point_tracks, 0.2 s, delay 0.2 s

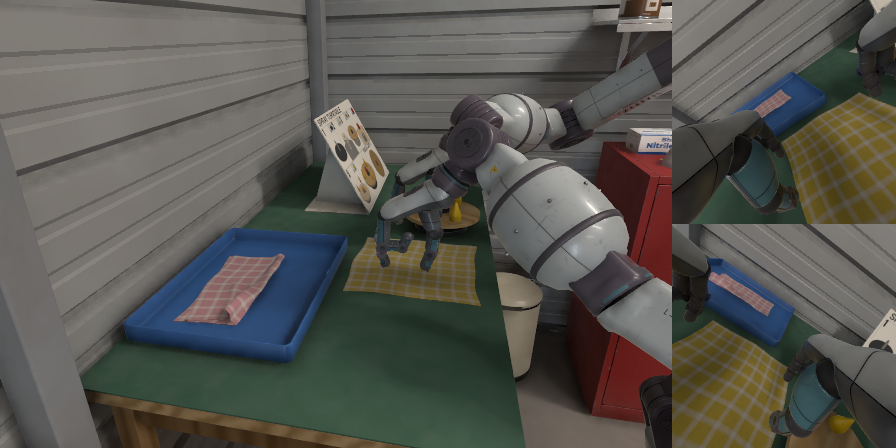R 184 -15 1048, 3 92 39, -97 -8 25, 35, tips 21 20 154, 22 96 155, 9 54 93. L 131 67 856, 3 92 38, 97 7 -24, 34, tips 21 -20 153, 21 -96 155, 8 -54 93. Base. Camera 1290, -3 -92 -38
0: (416.7, 166.5, 1.002)
1: (426.5, 217.6, 1.041)
2: (402.5, 215.9, 1.055)
3: (0.021, 0.020, 0.154)
4: (0.022, 0.096, 0.155)
5: (0.009, 0.054, 0.093)
10: (406.1, 198.7, 0.811)
11: (418.6, 259.8, 0.850)
12: (389.7, 257.2, 0.863)
13: (0.021, -0.020, 0.153)
14: (0.021, -0.096, 0.155)
15: (0.008, -0.054, 0.093)
base: (0.000, 0.000, 0.000)

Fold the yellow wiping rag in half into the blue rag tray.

0: (421.3, 167.2, 1.007)
1: (431.4, 217.9, 1.046)
2: (407.5, 216.4, 1.060)
10: (412.2, 199.2, 0.815)
11: (424.9, 259.9, 0.854)
12: (395.8, 257.5, 0.867)
